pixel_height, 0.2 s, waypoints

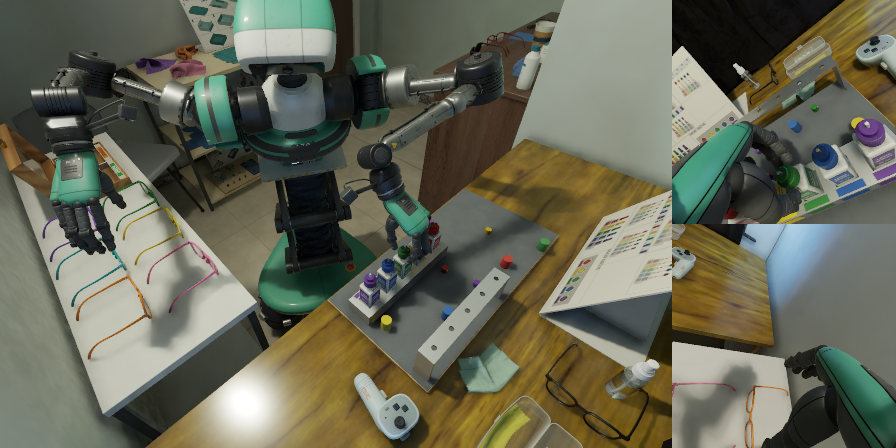R -444 429 457, 0 100 0, 22 0 -98, 96, tips 15 -12 123, 21 106 124, 4 106 125, -13 107 122, -28 104 102. L 119 584 497, -2 100 0, -74 -1 67, 31, tips 15 -24 124, 24 -70 125, 7 -70 125, -10 -41 65, -22 -39 60. Base. Camera 706, -4 70 71, 100 5 0

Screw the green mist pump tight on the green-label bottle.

R113223277 L402250122501440498499t500500500i500501500m500500500r500500500l500500500 B500500500
